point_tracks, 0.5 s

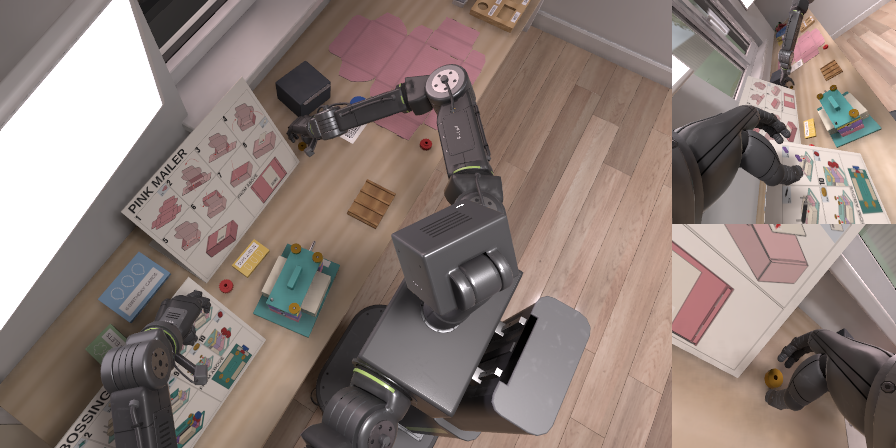R -96 -228 1342, -2 38 92, -76 -60 24, 40, tips 12 13 104, 20 66 105, 5 66 105, -9 34 56, -18 33 50. L -246 177 846, -2 38 92, -17 91 -38, 40, tips 12 -13 104, 20 -66 105, 6 -66 105, -8 -34 55, -18 -33 50. Base. Camera 1178, 2 -38 -92
0: (298.6, 117.4, 1.231)
1: (308.9, 148.4, 1.335)
2: (293.0, 136.4, 1.349)
3: (0.012, 0.013, 0.104)
4: (0.020, 0.066, 0.105)
5: (0.005, 0.066, 0.105)
6: (-0.009, 0.034, 0.056)
7: (-0.018, 0.033, 0.050)
10: (177.8, 307.8, 0.735)
11: (192.2, 339.3, 0.835)
12: (201.6, 305.9, 0.857)
13: (0.012, -0.013, 0.104)
14: (0.020, -0.066, 0.105)
15: (0.006, -0.066, 0.105)
16: (-0.008, -0.034, 0.055)
17: (-0.018, -0.033, 0.050)
base: (0.000, 0.000, 0.000)

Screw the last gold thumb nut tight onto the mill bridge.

0: (299.1, 120.1, 1.242)
1: (309.2, 150.6, 1.346)
2: (293.4, 138.7, 1.360)
10: (177.8, 308.0, 0.735)
11: (192.3, 339.3, 0.835)
12: (201.7, 306.2, 0.857)
13: (0.013, -0.012, 0.104)
